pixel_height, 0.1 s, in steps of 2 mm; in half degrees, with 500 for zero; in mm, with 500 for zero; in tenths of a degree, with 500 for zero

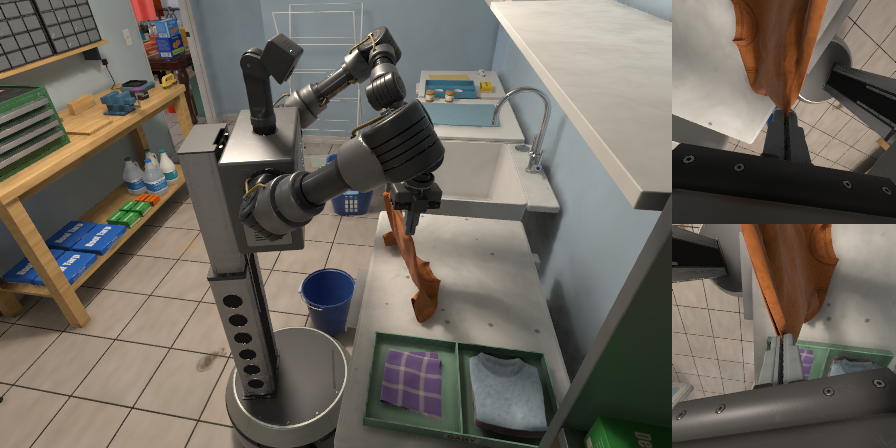R 158 597 795, -9 100 -2, 99 9 12, 2. L 132 598 1004, -9 100 -2, -99 -9 -12, 3. Base. Camera 1713, -3 58 81, 100 4 0

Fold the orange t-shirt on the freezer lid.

R410223570499493506498 L385181570500493506497 B500500500
